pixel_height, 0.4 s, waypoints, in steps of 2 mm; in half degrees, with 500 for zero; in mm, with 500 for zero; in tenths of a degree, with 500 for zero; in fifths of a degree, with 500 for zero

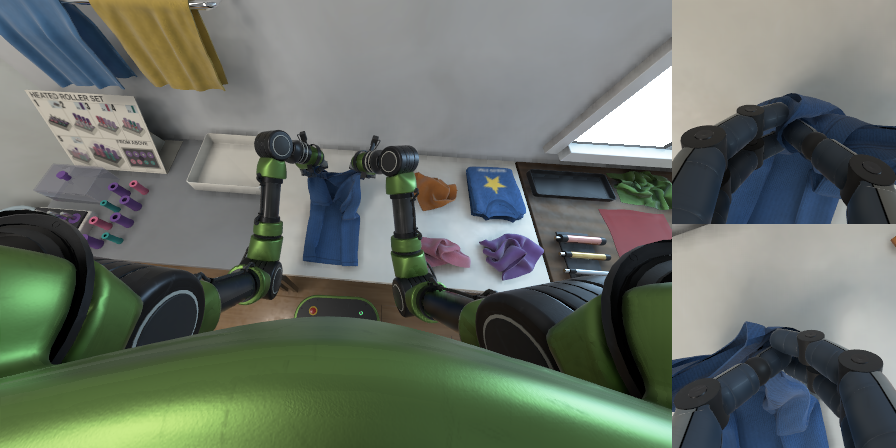R 93 638 486, 3 90 44, 97 9 -24, 0, tips 0 -4 143, 12 0 144, -12 6 147. L -73 642 489, 7 95 30, 98 -11 14, 0, tips 0 8 146, 12 -5 147, -12 -4 148. Base. Head 3 66. Camera 1600, 0 91 41, 100 0 0

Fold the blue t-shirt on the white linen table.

R362170480500500500500t500521487i500486492m500478488 L314170478500500500500t500473484i500522488m500523487 B500500500
